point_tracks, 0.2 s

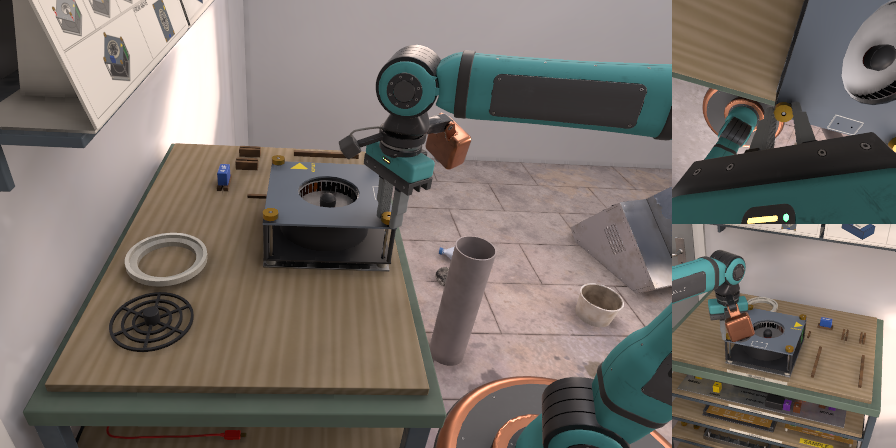R 89 -15 809, -7 82 57, -55 -51 67, 23. Camera 560, 7 -83 -56
0: (399.2, 148.0, 0.742)
1: (397.1, 220.8, 0.795)
2: (380.8, 207.8, 0.824)

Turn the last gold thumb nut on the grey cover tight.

0: (398.9, 148.6, 0.742)
1: (389.9, 221.4, 0.794)
2: (386.9, 208.7, 0.825)
